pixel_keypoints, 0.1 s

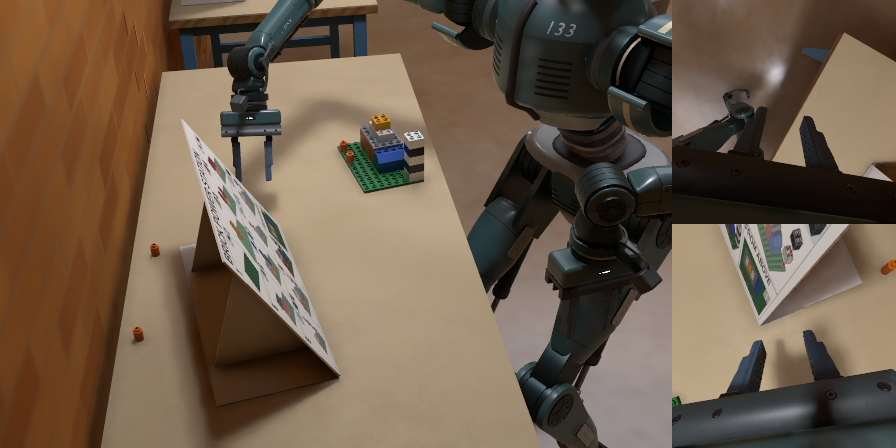R -155 -92 1671, 4 99 12, -100 5 -8, 44. L 335 134 1191, 5 81 58, -96 20 -20, 39. Base. Camera 977, -4 -82 -58

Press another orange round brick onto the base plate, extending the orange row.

R392323509408420505374418508 L757541500726654500766640500 B500500500
